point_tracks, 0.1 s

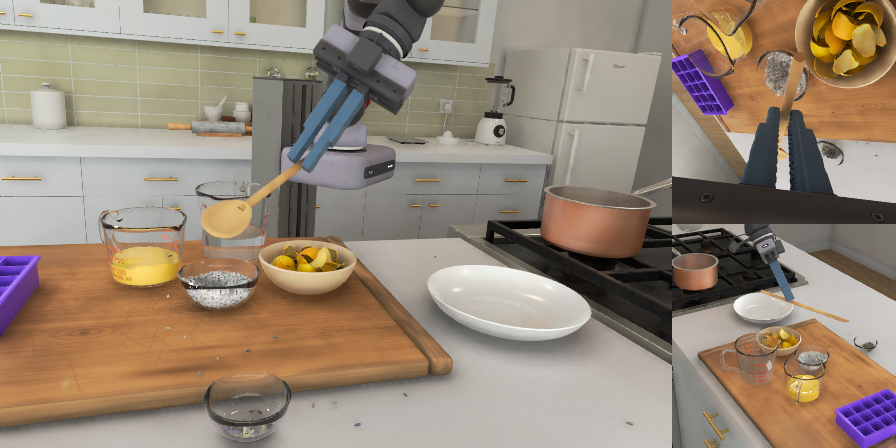R -41 -85 641, -56 82 -10, 83 54 -14, 10. Camera 303, 6 -96 -27
0: (354.9, 81.5, 0.653)
1: (292.9, 150.2, 0.643)
2: (312.3, 162.7, 0.639)

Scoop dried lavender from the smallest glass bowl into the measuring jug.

0: (349.6, 88.1, 0.646)
1: (286.9, 156.0, 0.630)
2: (299.7, 165.6, 0.631)
